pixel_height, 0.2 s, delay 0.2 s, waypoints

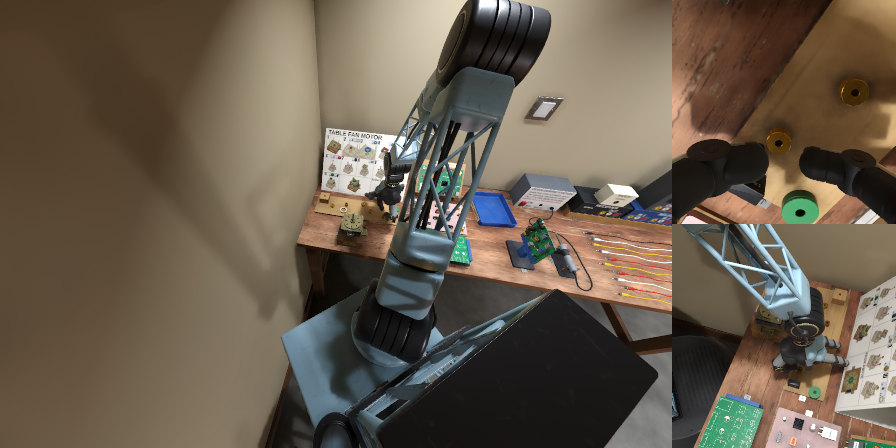R 221 789 666, 0 100 0, -35 0 94, 20, tips 0 -22 158, 30 122 159, 0 20 160, -30 124 157. Base. Camera 835, 0 80 60, 100 0 0

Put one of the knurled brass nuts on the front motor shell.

R383213034500500500501t500499501i500503497m500501501r500500500 B500500500
